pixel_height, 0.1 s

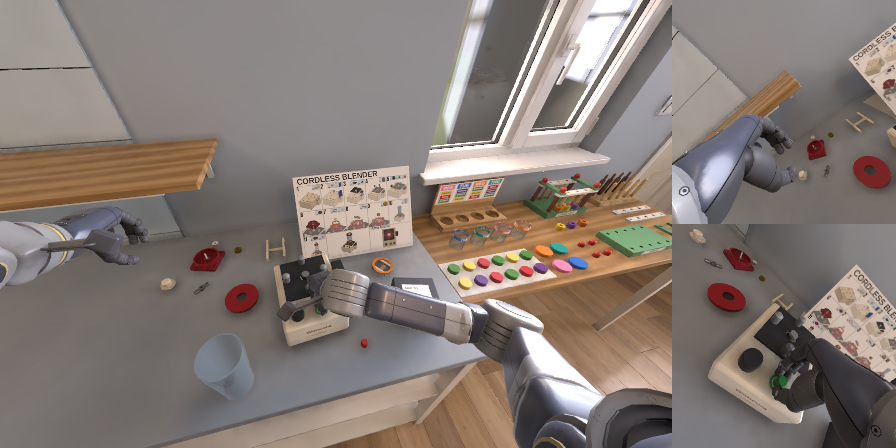R -38 549 337, 0 100 1, -37 -1 93, 12, tips 16 33 124, 24 59 126, 6 60 125, -10 43 56, -22 42 50. L -374 319 314, -7 94 34, 20 34 -92, 26, tips 15 -26 125, 24 -68 126, 6 -67 125, -10 -40 66, -22 -39 60. Base. Head -7 39. Camera 656, 0 64 77, 100 0 0

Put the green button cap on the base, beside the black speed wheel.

R320305106500500500499t500499501r500500500l500500500 L134247337500500500500t500500500i500500500m500500500r500500500l500500500 B500500500 E501500
